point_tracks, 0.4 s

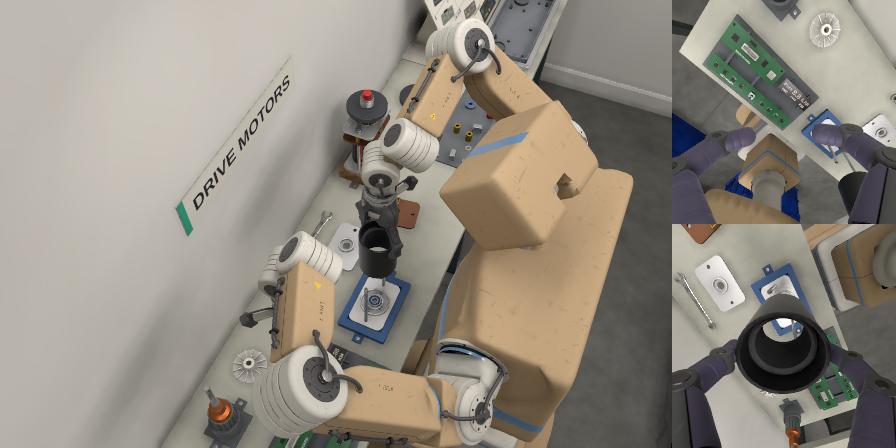R 87 28 1287, 4 55 83, 56 68 -47, 74, tips 0 -46 146, 0 44 146. L -68 207 1157, 4 56 83, -34 -77 53, 47, tips 0 32 130, 0 -32 130. Base. Camera 1388, -4 -56 -83
0: (378.9, 202.9, 1.187)
1: (364.4, 221.3, 1.310)
2: (391.9, 253.0, 1.265)
3: (0.000, -0.046, 0.146)
4: (0.000, 0.044, 0.146)
10: (291.1, 306.9, 1.058)
11: (291.9, 320.4, 1.175)
12: (303.3, 352.4, 1.139)
13: (0.000, 0.032, 0.130)
14: (0.000, -0.032, 0.130)
base: (0.000, 0.000, 0.000)

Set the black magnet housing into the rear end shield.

0: (376.8, 207.2, 1.188)
1: (364.2, 228.0, 1.307)
2: (387.2, 254.8, 1.269)
3: (0.000, -0.009, 0.137)
4: (0.000, -0.011, 0.125)
10: (291.3, 306.4, 1.058)
11: (291.9, 320.0, 1.175)
12: (303.4, 352.0, 1.139)
13: (0.000, 0.033, 0.130)
